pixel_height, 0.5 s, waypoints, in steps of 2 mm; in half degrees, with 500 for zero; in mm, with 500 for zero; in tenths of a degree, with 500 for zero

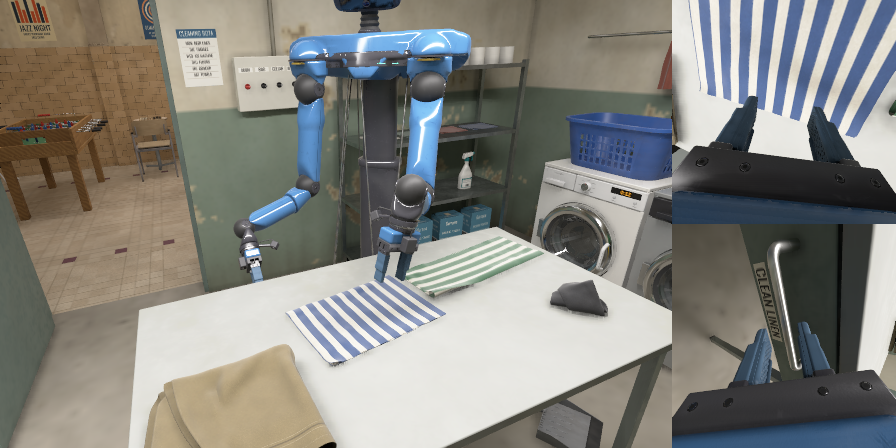R -278 695 1117, 29 67 -68, 26 -74 -62, 33. L 121 509 857, -22 97 -14, 83 26 50, 60. Base. Camera 1476, -1 39 92, 100 3 0

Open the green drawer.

R261296379500500500497 L389274484 B500500500
